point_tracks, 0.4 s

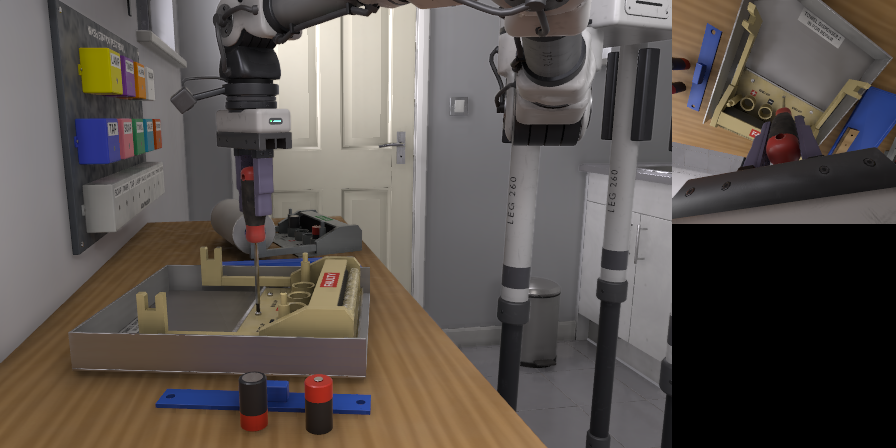R -105 -26 718, 1 98 20, -62 -15 77, 31. Base. Camera 278, -1 -98 -19
0: (250.6, 109.1, 0.695)
1: (264.3, 205.7, 0.699)
2: (244.7, 201.0, 0.738)
base: (0.000, 0.000, 0.000)

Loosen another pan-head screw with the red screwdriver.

0: (249.7, 110.7, 0.696)
1: (269.3, 204.4, 0.720)
2: (237.7, 205.1, 0.718)
